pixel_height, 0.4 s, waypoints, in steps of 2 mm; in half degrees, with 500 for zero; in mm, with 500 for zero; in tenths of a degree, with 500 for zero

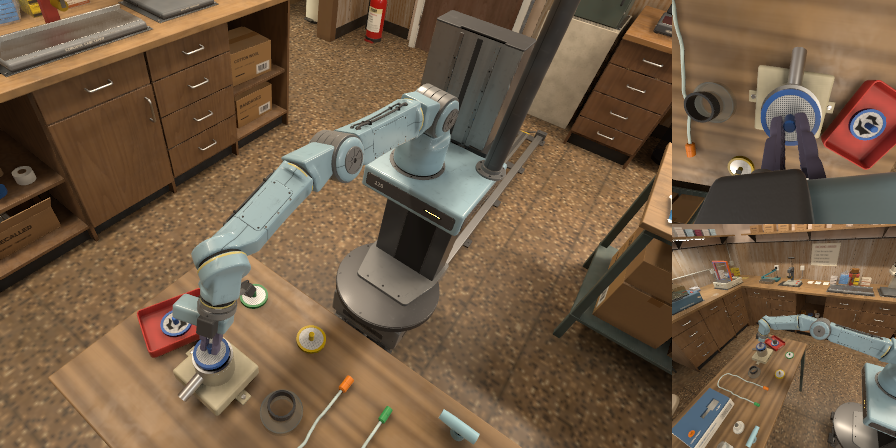R -163 776 397, -11 94 -33, -95 -1 30, 12. Base. Camera 1706, 7 72 69, 100 -9 0

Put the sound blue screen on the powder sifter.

R213349458500500500496 B500500500
